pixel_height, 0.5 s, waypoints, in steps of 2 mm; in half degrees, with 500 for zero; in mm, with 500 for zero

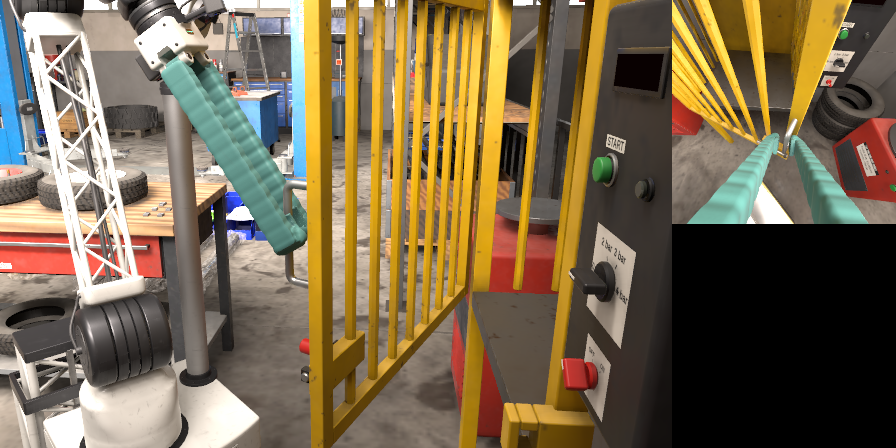R -64 229 734, 52 85 -10, -19 0 -98, 26. Camera 1304, 0 29 96, 100 0 0

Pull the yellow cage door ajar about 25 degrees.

R288229537
